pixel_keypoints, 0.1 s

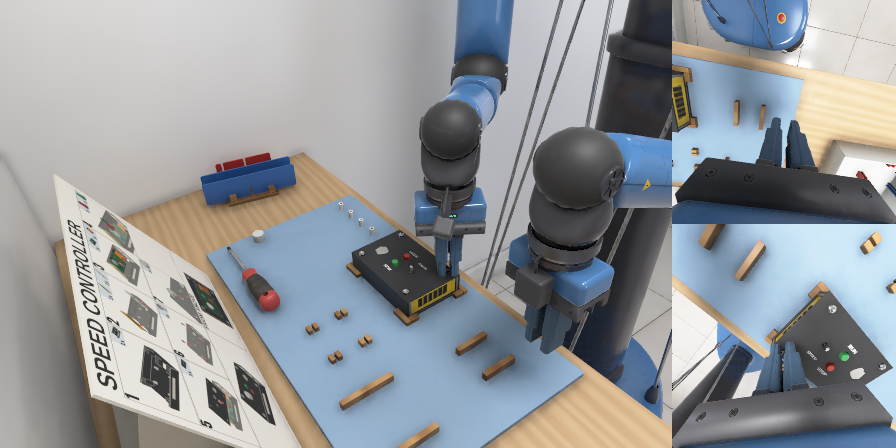R 170 62 767, 11 81 57, -99 4 12, 8. L 245 130 594, 10 81 57, 51 45 -73, 12. Camera 566, -10 -81 -57

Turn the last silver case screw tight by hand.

R611459499624557498596559501 L721545500
